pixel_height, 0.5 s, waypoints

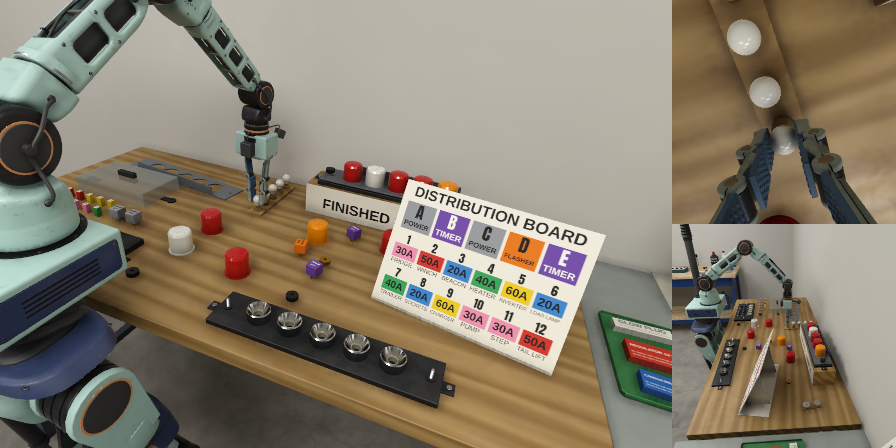R -183 504 1020, -1 100 -1, 90 0 -43, 23. Base. Camera 558, 4 49 87, 100 -8 0

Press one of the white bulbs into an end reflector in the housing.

R262181112500500500489 B500500500
